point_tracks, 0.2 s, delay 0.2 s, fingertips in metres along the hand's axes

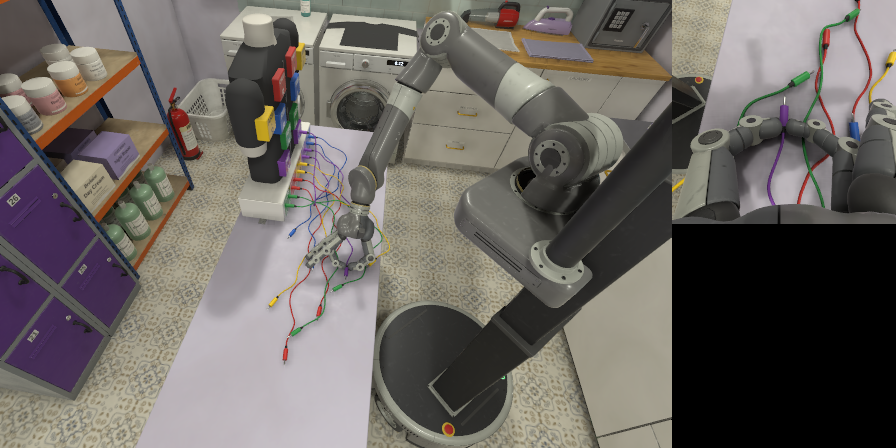R 32 136 1036, -20 96 20, -98 -18 -9, 4, tips 0 -15 158, 30 114 166, 0 12 161, -30 119 162. Base. Camera 887, 3 -64 -76
0: (353.8, 229.9, 1.011)
1: (349.4, 268.0, 1.037)
2: (341.8, 266.6, 1.034)
3 thumb: (0.000, -0.015, 0.158)
4 index: (0.030, 0.114, 0.166)
5 middle: (0.000, 0.012, 0.161)
6 ring: (-0.030, 0.119, 0.162)
base: (0.000, 0.000, 0.000)

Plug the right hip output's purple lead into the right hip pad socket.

0: (354.6, 216.1, 0.986)
1: (345.9, 254.7, 1.012)
2: (339.5, 252.7, 1.013)
3 thumb: (0.000, 0.001, 0.148)
4 index: (0.030, 0.106, 0.172)
5 middle: (0.000, -0.014, 0.143)
6 ring: (-0.030, 0.106, 0.171)
